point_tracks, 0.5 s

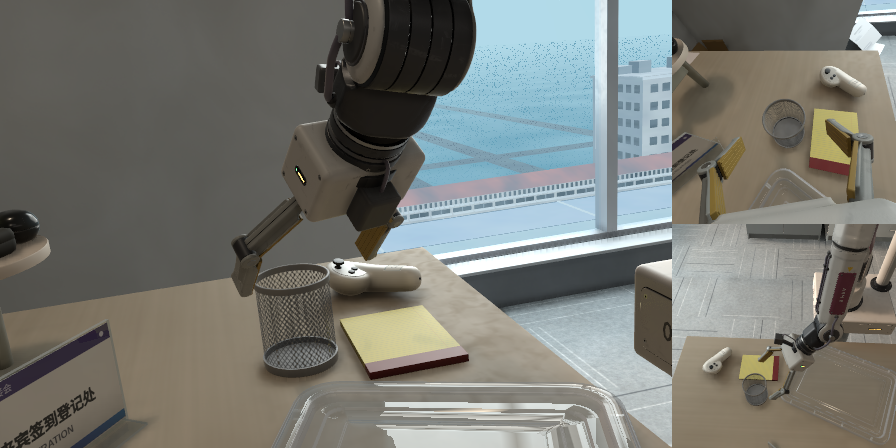R -28 41 667, -28 60 75, 84 -22 49, 129. Camera 325, -10 -96 -25
0: (341.3, 186.2, 0.577)
1: (237.8, 283.4, 0.630)
2: (367.8, 246.4, 0.703)

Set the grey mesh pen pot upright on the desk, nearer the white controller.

0: (322.5, 236.3, 0.632)
1: (247.0, 316.4, 0.695)
2: (335.8, 288.5, 0.748)
